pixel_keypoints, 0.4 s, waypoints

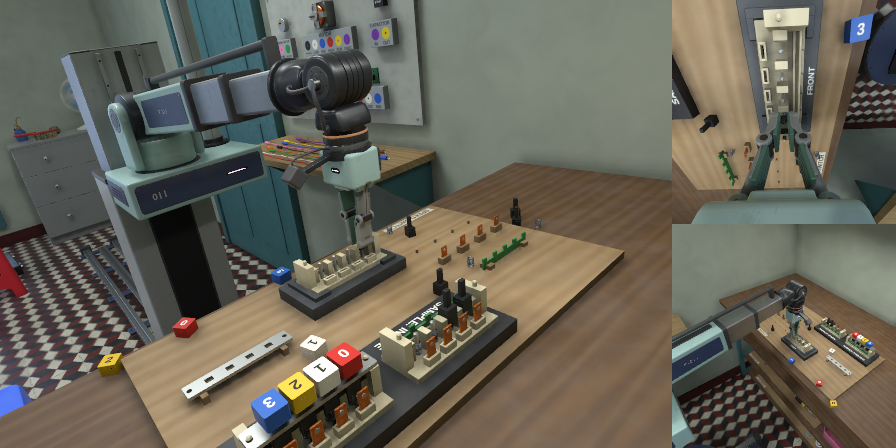R 36 17 665, 15 91 38, -62 -22 76, 9. Base. Camera 352, -15 -91 -38

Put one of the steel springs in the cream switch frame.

R511402500532520491513510509 B500500500
